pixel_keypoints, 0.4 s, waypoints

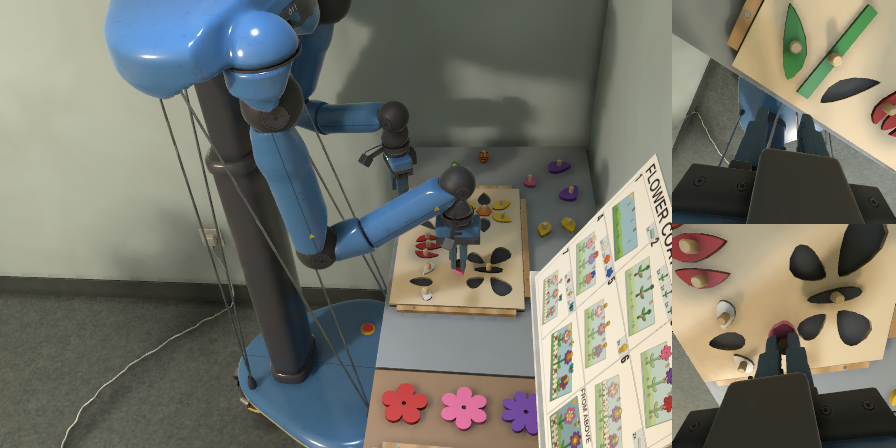R 279 85 1554, 13 75 65, 98 0 -19, 11. L 166 -90 1771, 13 74 65, 25 61 -75, 35. Base. Camera 1185, -13 -75 -65

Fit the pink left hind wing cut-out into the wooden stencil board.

R635471524631532520639528526 L559391500566456500559438500 B500500499
